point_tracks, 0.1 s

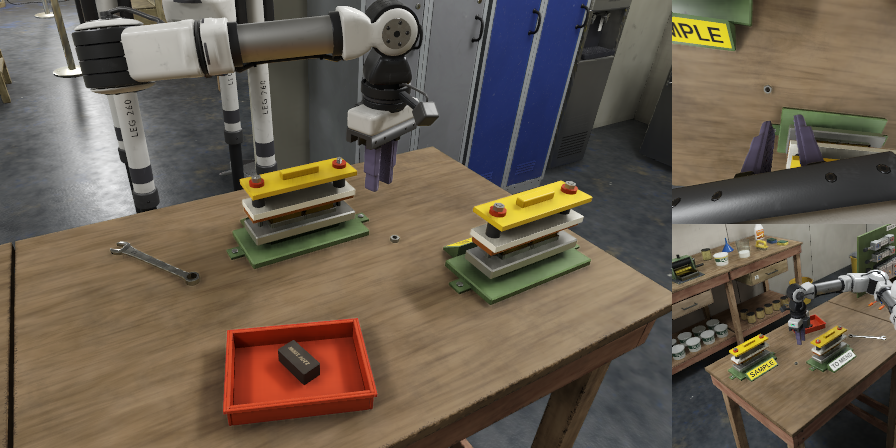R 67 -71 778, -2 84 54, -67 39 -63, 25. Base. Camera 1343, 1 -84 -55
0: (383.6, 103.0, 0.713)
1: (386.8, 173.0, 0.792)
2: (369.0, 182.6, 0.764)
base: (0.000, 0.000, 0.000)

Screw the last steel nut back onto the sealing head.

0: (398.3, 131.4, 0.740)
1: (395.9, 195.3, 0.822)
2: (388.8, 208.3, 0.786)
